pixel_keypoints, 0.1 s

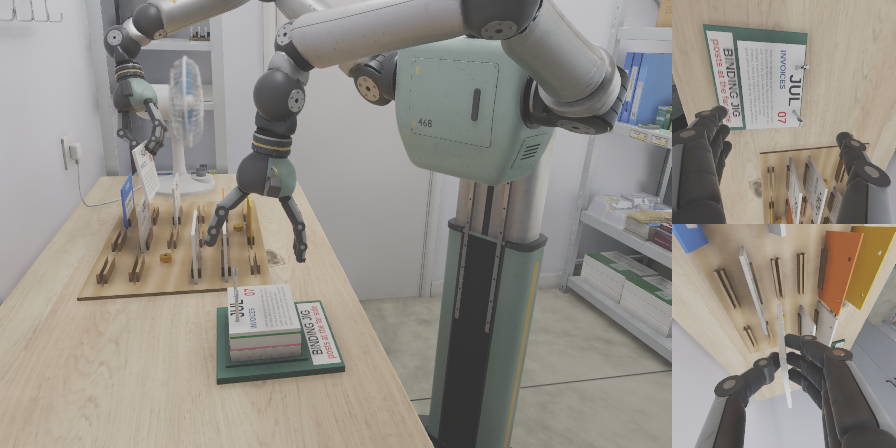R -412 -167 1148, 23 97 -4, 97 -23 9, 1, tips 0 -10 145, 23 9 146, 0 9 147, -23 10 146. L -127 30 849, -19 94 29, -97 -13 -21, 124, tips 0 71 145, 23 -71 147, 0 -71 147, -23 -70 147. Base. Camera 485, 3 -94 -34

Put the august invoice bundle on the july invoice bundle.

R310309474327388468334384467t500512495i500493497m500493498r500494497 L442383556374457548456505546t500501500i500501500m500500500r500501500 B500500500
